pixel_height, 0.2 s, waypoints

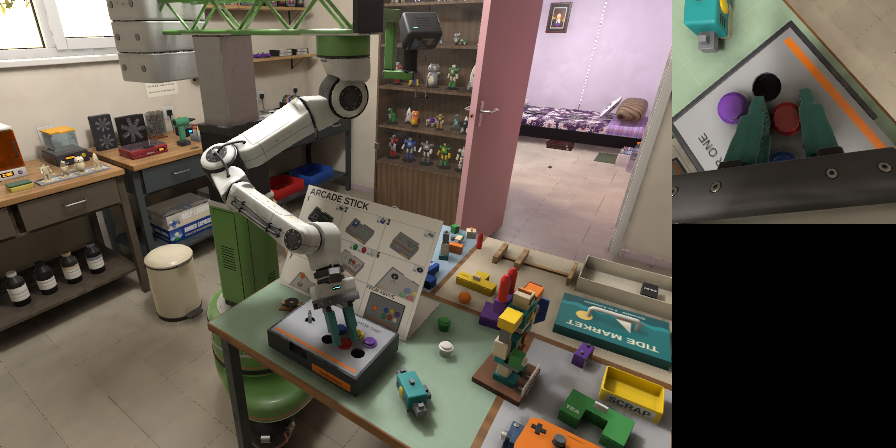R 14 612 702, 24 78 -58, -92 0 -38, 30. Base. Camera 686, 0 43 90, 100 1 0

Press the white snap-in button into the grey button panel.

R347331089500495500509
